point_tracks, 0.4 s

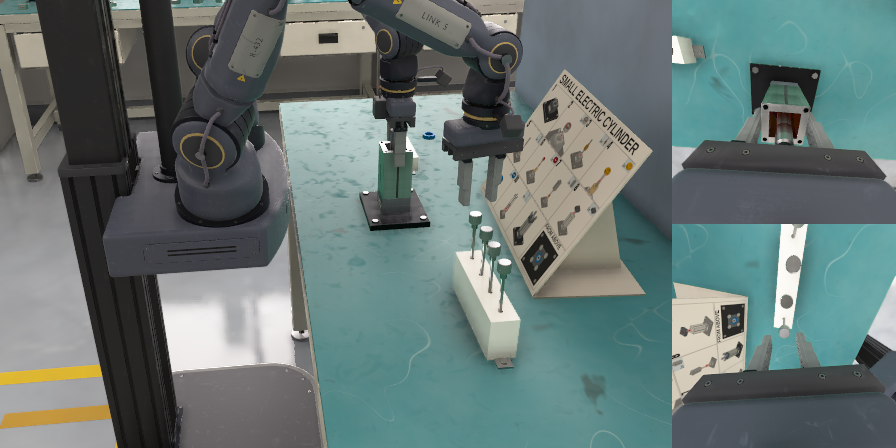R 218 -45 1111, 1 88 48, -95 16 -26, 35. L 116 -136 1400, 0 88 47, 12 47 -88, 57. Base. Camera 680, -1 -88 -48
0: (483.7, 119.8, 1.053)
1: (492.9, 191.0, 1.118)
2: (460.8, 196.3, 1.103)
10: (396.9, 92.9, 1.343)
11: (398.5, 160.5, 1.366)
12: (390.9, 145.4, 1.433)
base: (0.000, 0.000, 0.000)

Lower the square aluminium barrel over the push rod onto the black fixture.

0: (483.7, 119.9, 1.053)
1: (492.8, 191.0, 1.118)
2: (460.7, 196.3, 1.103)
10: (397.0, 92.4, 1.343)
11: (399.3, 161.5, 1.360)
12: (390.4, 143.8, 1.438)
